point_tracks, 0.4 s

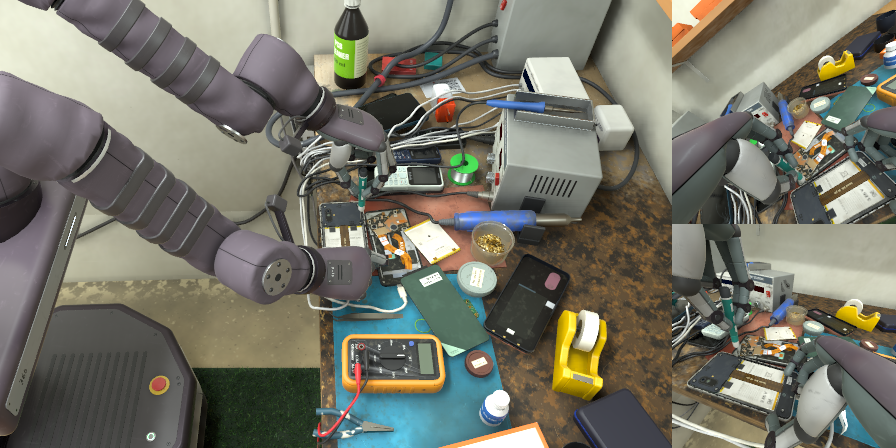R 9 69 916, -1 16 99, 100 -3 2, 36, tips 15 6 129, 15 79 130, 7 35 80, -9 32 70, -22 32 63. L 40 -57 908, 9 66 75, -99 10 3, 3, tips 15 -33 139, 24 -49 140, 7 -53 141, -9 -29 61, -22 -33 54. Camera 1549, 1 -63 -78
0: (342.6, 258.6, 0.797)
1: (323.4, 266.3, 0.915)
2: (358.0, 265.0, 0.916)
3: (0.015, 0.006, 0.129)
4: (0.015, 0.079, 0.130)
5: (0.007, 0.035, 0.080)
6: (-0.009, 0.032, 0.070)
7: (-0.022, 0.032, 0.063)
10: (355.4, 128.3, 0.818)
11: (352.8, 187.8, 0.908)
12: (367.1, 186.4, 0.907)
13: (0.015, -0.033, 0.139)
14: (0.024, -0.049, 0.140)
15: (0.007, -0.053, 0.141)
16: (-0.009, -0.029, 0.061)
17: (-0.022, -0.033, 0.054)

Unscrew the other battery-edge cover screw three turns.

0: (342.7, 259.6, 0.799)
1: (322.8, 267.1, 0.917)
2: (357.8, 266.0, 0.918)
3: (0.015, 0.005, 0.130)
4: (0.014, 0.079, 0.131)
6: (-0.009, 0.032, 0.071)
10: (355.4, 132.0, 0.816)
11: (354.0, 190.5, 0.907)
12: (366.0, 187.4, 0.909)
13: (0.016, -0.041, 0.137)
14: (0.023, -0.046, 0.138)
15: (0.006, -0.048, 0.138)
17: (-0.022, -0.033, 0.055)
